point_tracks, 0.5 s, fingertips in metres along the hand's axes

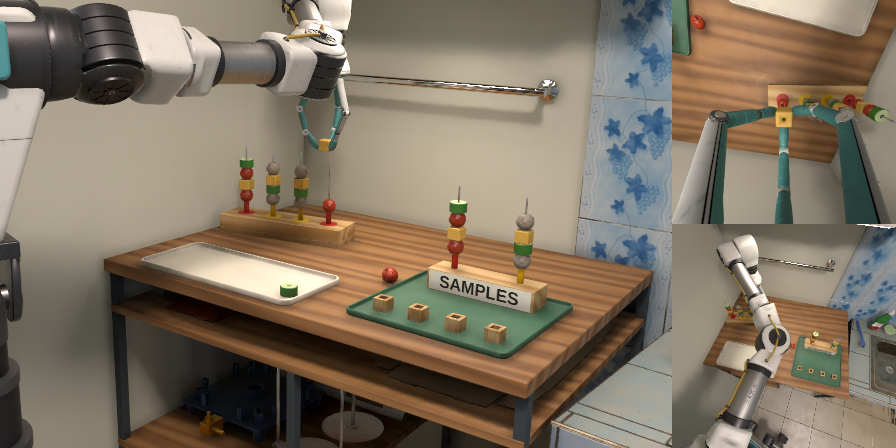R -20 -172 1730, -4 96 26, -59 -24 77, 24, tips 0 -19 199, 17 10 199, -14 8 198. Base. Camera 501, 2 -97 -26
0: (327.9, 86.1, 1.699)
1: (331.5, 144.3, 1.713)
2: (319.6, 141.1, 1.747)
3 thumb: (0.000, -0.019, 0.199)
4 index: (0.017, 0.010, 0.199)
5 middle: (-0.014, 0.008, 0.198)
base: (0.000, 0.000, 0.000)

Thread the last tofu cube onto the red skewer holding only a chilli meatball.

0: (331.6, 84.2, 1.720)
1: (334.4, 141.2, 1.739)
2: (326.5, 139.4, 1.762)
3 thumb: (0.000, -0.011, 0.197)
4 index: (0.007, 0.001, 0.195)
5 middle: (-0.009, 0.004, 0.196)
